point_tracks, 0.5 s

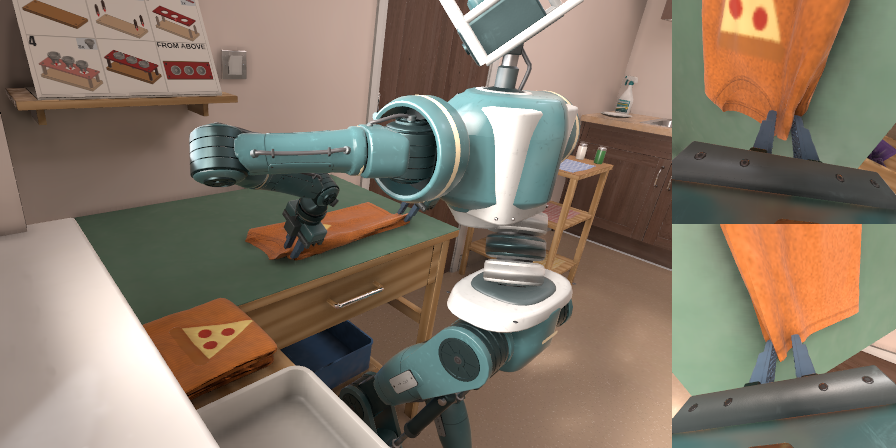R 212 -30 1343, -35 66 66, -55 -72 43, 22. L -108 61 1075, -37 66 65, 54 72 -43, 22. Base. Camera 516, 7 -92 -39
0: (422.9, 185.2, 1.264)
1: (408.2, 218.2, 1.334)
2: (399.8, 208.5, 1.353)
10: (307.1, 214.9, 0.997)
11: (295.4, 254.3, 1.066)
12: (286.8, 241.5, 1.084)
base: (0.000, 0.000, 0.000)

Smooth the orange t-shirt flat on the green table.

0: (424.7, 180.0, 1.254)
1: (411.9, 215.0, 1.320)
2: (402.9, 205.9, 1.340)
10: (308.4, 208.5, 0.988)
11: (298.4, 250.7, 1.052)
12: (289.4, 238.5, 1.072)
